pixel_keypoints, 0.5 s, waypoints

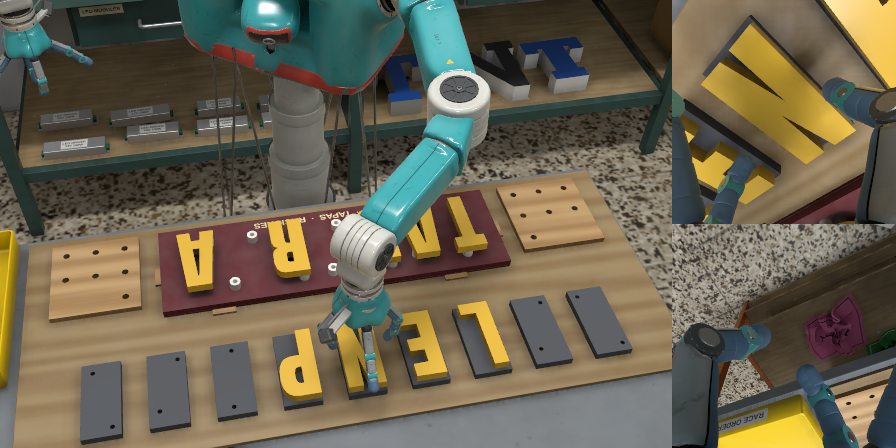R -547 -259 1531, 1 71 71, 51 60 -61, 30, tips 0 -21 123, 96 0 108, 0 22 123, -96 0 108. L 37 175 1270, 0 69 73, -98 14 -12, 70, tips 0 42 123, 93 0 112, 0 -42 123, -96 0 109. Base. Camera 1115, 0 -69 -73

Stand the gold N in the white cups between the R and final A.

R187205500201278501209301499t500500500i500500500m500500500r500500500 L524621522500696522546685520t500491500i503500497m500509500r500500500 B500500500
